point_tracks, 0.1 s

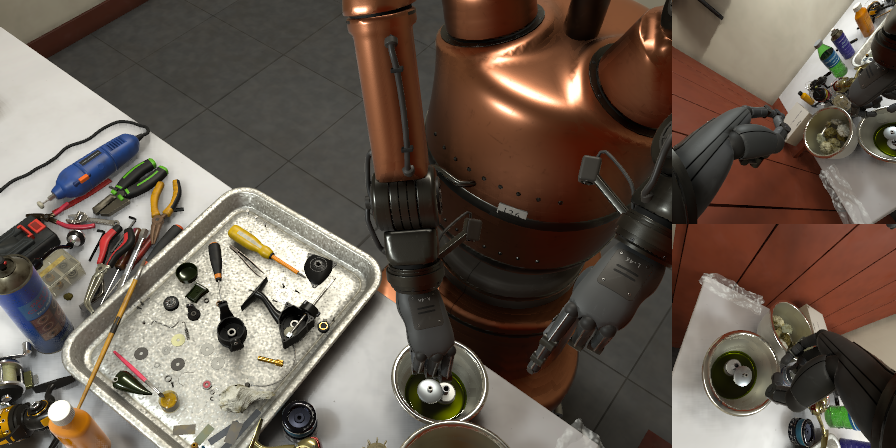R 116 167 804, 1 62 79, 22 76 -61, 7, tips 14 26 91, 15 53 92, 5 36 62, -8 34 55. L 232 115 649, -8 69 72, 65 -51 57, 0, tips 28 -65 79, 24 -92 102, 4 -34 54, -9 -32 49. Camera 848, -1 -61 -79
0: (440.2, 308.0, 0.710)
1: (426.0, 348.6, 0.812)
2: (432.6, 367.8, 0.796)
3: (0.014, 0.026, 0.091)
4: (0.015, 0.053, 0.092)
5: (0.005, 0.036, 0.062)
6: (-0.008, 0.034, 0.055)
10: (615.1, 259.8, 0.563)
11: (572.8, 332.4, 0.655)
12: (563.9, 344.7, 0.644)
13: (0.028, -0.065, 0.079)
14: (0.024, -0.092, 0.102)
15: (0.004, -0.034, 0.054)
16: (-0.009, -0.032, 0.049)

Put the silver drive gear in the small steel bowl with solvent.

0: (423.8, 274.4, 0.695)
1: (412.4, 319.5, 0.798)
2: (416.8, 339.0, 0.782)
3: (0.015, 0.026, 0.091)
4: (0.016, 0.054, 0.092)
6: (-0.008, 0.034, 0.056)
10: (615.1, 259.5, 0.563)
11: (572.8, 332.1, 0.655)
12: (563.9, 344.4, 0.644)
